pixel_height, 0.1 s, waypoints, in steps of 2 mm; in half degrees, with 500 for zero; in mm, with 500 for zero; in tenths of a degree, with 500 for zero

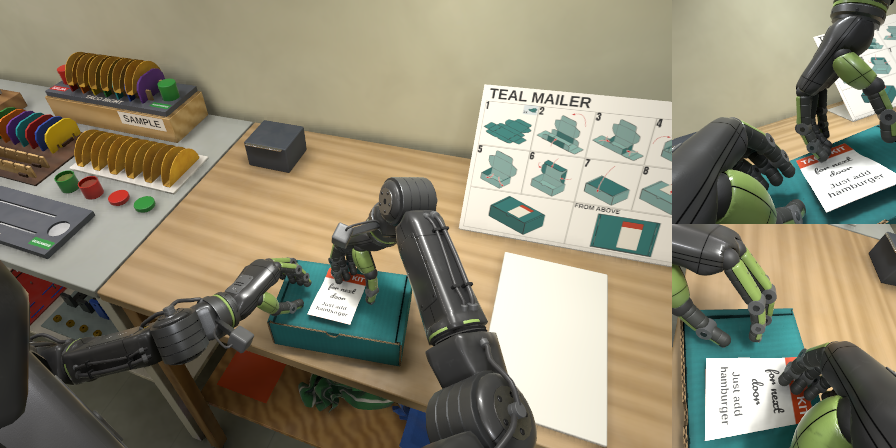R -12 645 511, -3 96 -28, -61 20 77, 63, tips 15 8 124, 21 86 125, 4 86 125, -13 87 121, -27 88 109. L -109 650 506, 58 76 30, -27 53 -81, 22, tips 16 -30 123, 21 -67 125, 4 -67 125, -13 -67 122, -28 -69 109. Base. Camera 1580, -5 69 72, 100 7 0

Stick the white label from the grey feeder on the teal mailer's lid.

R354291465496500500501t500500500i499501500m500504501r499508500 L299293462500500501505t498506502i500499500m500500500r500500500l500500501 B500500500
